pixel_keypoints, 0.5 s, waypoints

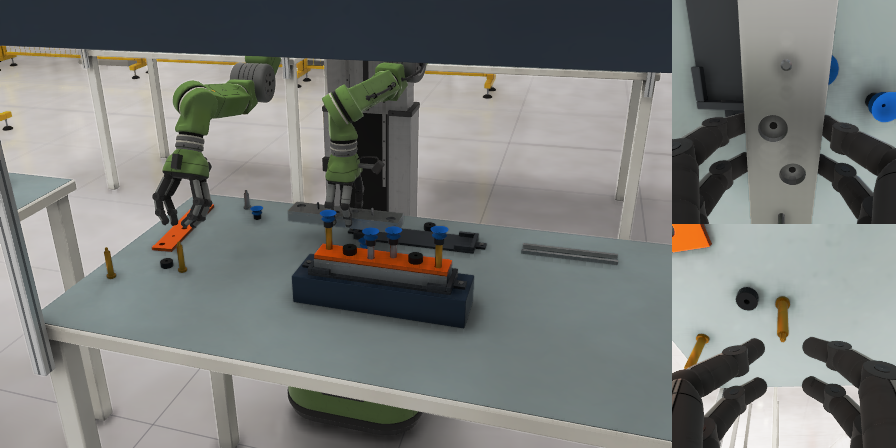R -331 -9 1488, -13 99 -2, 95 11 -31, 30, tips 18 -23 147, 18 23 147, -18 23 147, -18 -23 147. L 21 -21 1599, 3 91 42, -32 41 -86, 49, tips 18 32 146, 18 -33 146, -18 -33 146, -18 32 146. Base. Camera 726, -3 -91 -42

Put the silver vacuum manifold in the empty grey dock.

R348439500330520500352525499i500500500m500500500r500500500 L541411501538492505545478497t500466486i500548477m500548477r500454478 B500500500
